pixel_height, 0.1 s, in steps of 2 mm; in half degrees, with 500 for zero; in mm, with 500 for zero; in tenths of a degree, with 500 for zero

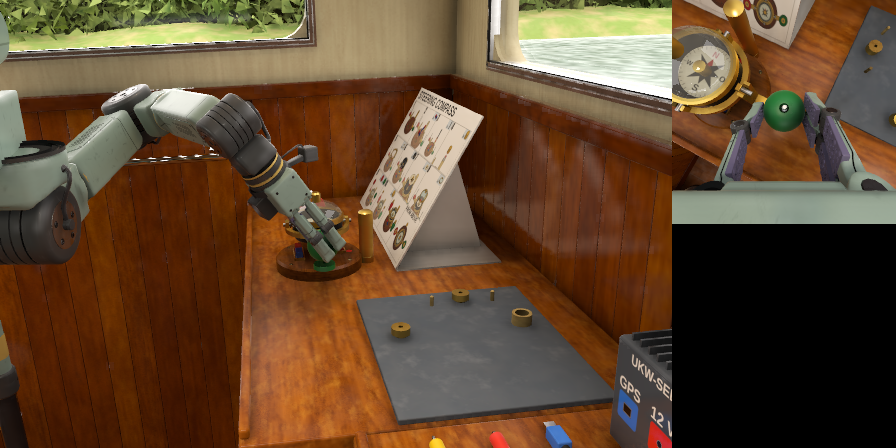R -41 355 987, 47 82 31, 55 0 -84, 50. Base. Camera 1266, -1 32 95, 100 4 0

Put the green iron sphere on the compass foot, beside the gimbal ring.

R319242453500500500492 B500500500
